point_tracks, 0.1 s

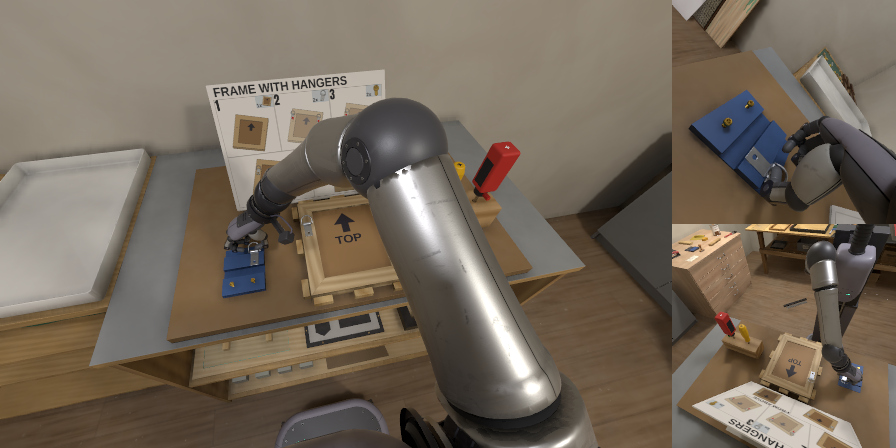R -193 59 613, 0 62 79, -99 13 -11, 12, tips 14 22 90, 14 57 91, 6 37 62, -8 34 55. Base. Head -12 52. Camera 577, 0 -62 -79
0: (234.1, 215.2, 0.519)
1: (256.9, 248.2, 0.615)
2: (242.3, 250.2, 0.612)
3: (0.014, 0.022, 0.090)
4: (0.014, 0.057, 0.091)
5: (0.006, 0.037, 0.062)
6: (-0.008, 0.034, 0.055)
base: (0.000, 0.000, 0.000)
head: (-0.208, 0.906)

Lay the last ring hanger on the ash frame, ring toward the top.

0: (237.2, 220.1, 0.529)
1: (259.1, 251.9, 0.625)
2: (244.8, 253.8, 0.622)
3: (0.015, 0.022, 0.090)
